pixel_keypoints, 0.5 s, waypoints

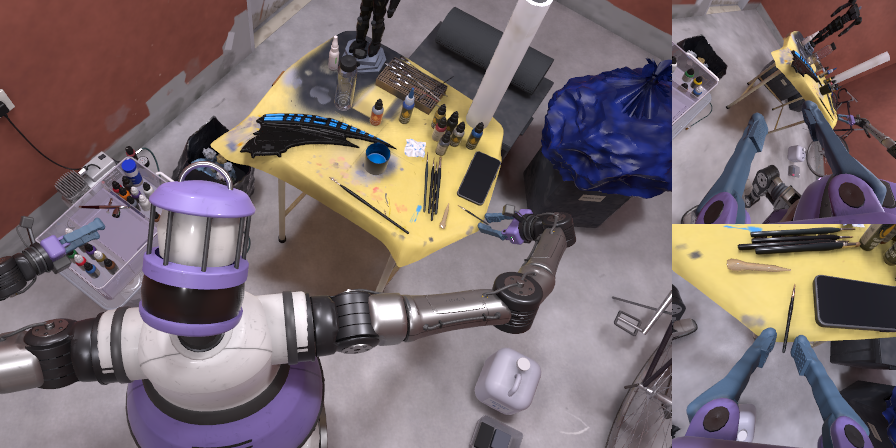R 406 -2 1495, -60 -9 79, 60 -70 38, 21. L -560 15 1289, 62 -46 64, 52 -37 -77, 45. Camera 2102, 7 -44 -90

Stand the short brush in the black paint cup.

R687503501646502503651492498 L210546500
